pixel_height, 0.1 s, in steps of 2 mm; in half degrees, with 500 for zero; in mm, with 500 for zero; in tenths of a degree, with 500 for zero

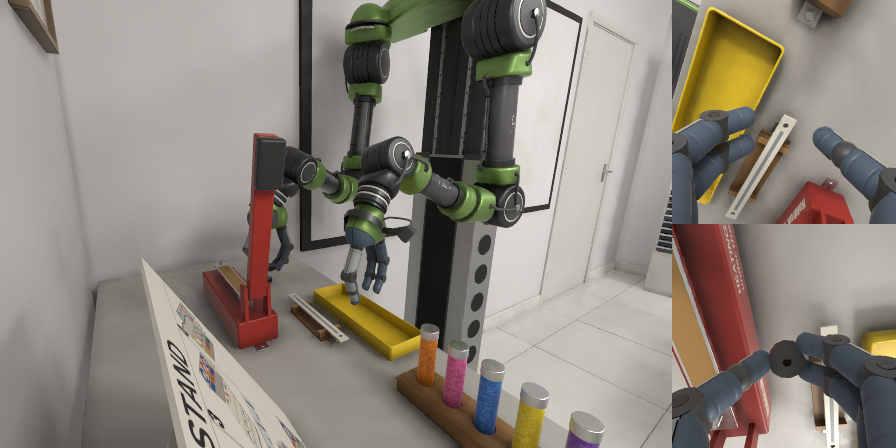R -150 270 720, 0 100 -1, 86 0 51, 17, tips 0 -17 144, 12 17 146, -12 17 146. L 55 248 544, 0 100 0, -56 0 -83, 42, tips 0 30 146, 12 -29 147, -12 -29 147. Base. Camera 1176, 1 23 97, 100 -2 0

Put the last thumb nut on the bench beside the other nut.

R276272431500503500485t500512495i500491497m500490497 L363288464500500500501t500500500i500499500m500499500 B500500500
